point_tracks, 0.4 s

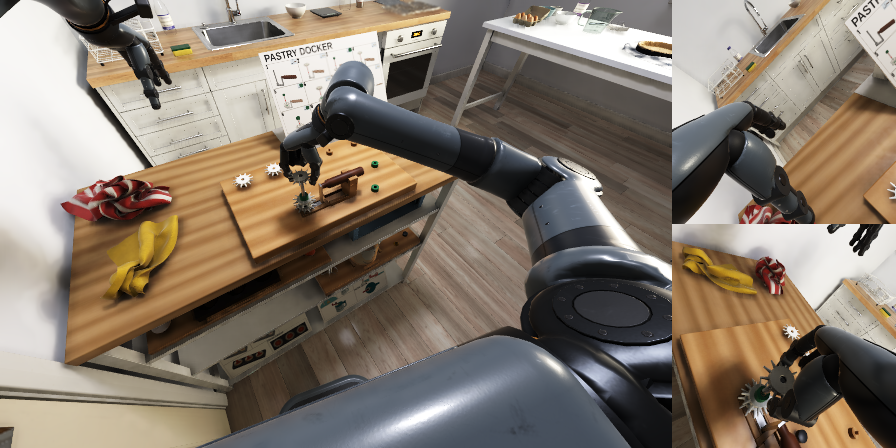R -77 -110 568, 0 68 73, -90 -31 29, 20, tips 16 22 123, 26 71 125, 6 44 68, -13 42 60. L -386 -291 533, 0 61 79, 31 75 -58, 96, tips 17 13 122, 29 -106 123, 6 -107 125, -18 -107 121. Camera 522, 0 -61 -79
0: (295.7, 125.2, 0.480)
1: (309.1, 177.9, 0.563)
2: (294.2, 173.4, 0.574)
3: (0.016, 0.022, 0.123)
4: (0.026, 0.071, 0.125)
5: (0.006, 0.044, 0.068)
6: (-0.013, 0.042, 0.060)
10: (118.6, 18.7, 0.438)
11: (153.7, 101.3, 0.499)
12: (159.9, 78.1, 0.567)
13: (0.017, 0.013, 0.122)
14: (0.029, -0.106, 0.123)
15: (0.006, -0.107, 0.125)
16: (-0.018, -0.107, 0.121)

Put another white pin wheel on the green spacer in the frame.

0: (296.7, 129.3, 0.486)
1: (306.9, 180.0, 0.570)
2: (297.9, 177.2, 0.577)
3: (0.017, 0.026, 0.123)
4: (0.026, 0.067, 0.124)
6: (-0.014, 0.042, 0.060)
10: (118.3, 18.6, 0.438)
11: (153.5, 101.3, 0.499)
12: (159.8, 78.1, 0.566)
